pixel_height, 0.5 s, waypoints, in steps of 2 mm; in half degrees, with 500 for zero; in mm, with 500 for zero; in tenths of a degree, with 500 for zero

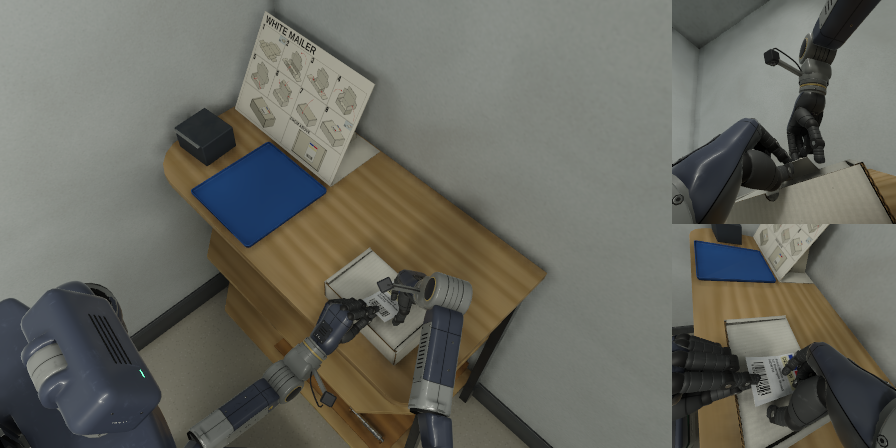R 127 1082 580, -26 96 -13, 1 14 99, 31, tips 15 15 125, 15 78 125, 6 44 74, -10 41 66, -21 39 60. L 78 1076 569, 80 29 53, -12 94 -32, 0, tips 16 -41 124, 17 -51 125, 6 -45 62, -10 -43 56, -22 -42 51. Base. Camera 2019, 0 80 60, 100 0 0

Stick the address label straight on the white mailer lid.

R394308465500500500499t500501500i500500500m500500499r500500499l500500500 L372310472t505487495i503513494m500500500r500501500l501501501 B500500500
